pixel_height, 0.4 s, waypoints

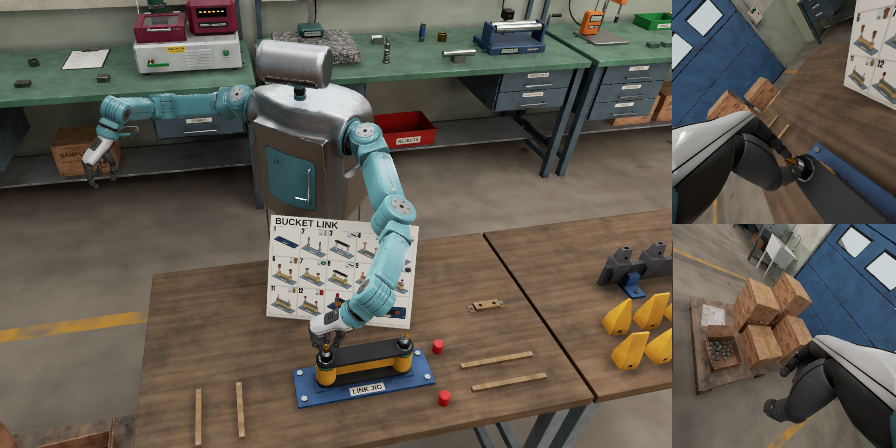R -703 845 1272, 0 100 0, -66 0 -75, 26, tips 15 19 124, 15 75 125, 6 44 74. L -9 958 740, 0 100 -1, 100 0 -4, 5, tips 16 -32 124, 16 -60 125, 6 -44 63. Base. Camera 1118, 1 62 79, 100 -2 0

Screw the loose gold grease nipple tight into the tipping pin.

R103180272500500500501t500500500i500500500m500500500 L325346159500461500502t500501500i499496500m500501507 B500500500
